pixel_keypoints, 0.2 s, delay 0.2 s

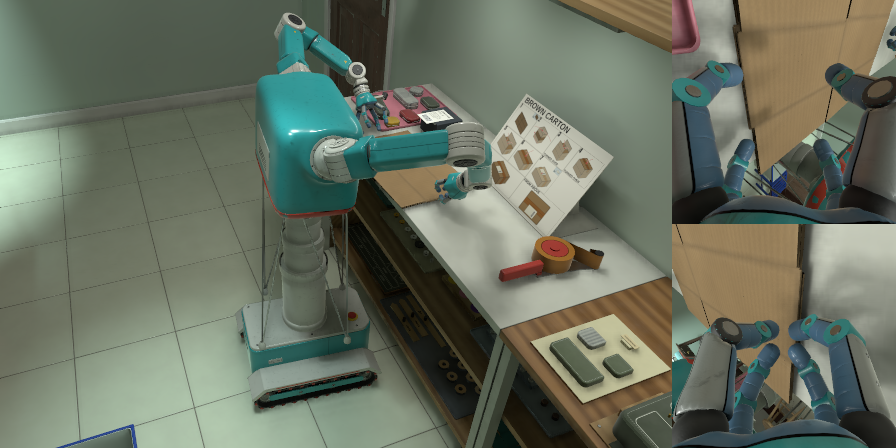R 342 -101 1882, -32 17 93, -42 85 -31, 16, tips 0 -15 122, 14 0 121, 0 14 121, -14 0 121. L 140 -362 2192, 31 94 -11, 85 -33 -40, 86, tips 0 50 123, 50 0 123, 0 -50 123, -50 0 123. Base. Camera 1112, 2 -79 -61

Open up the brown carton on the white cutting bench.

R625446504607455503604463505t500505498i492500496m500492496r508500496 L524315506549348502522368504t500500500i500500500m500500500r500500500 B500500500
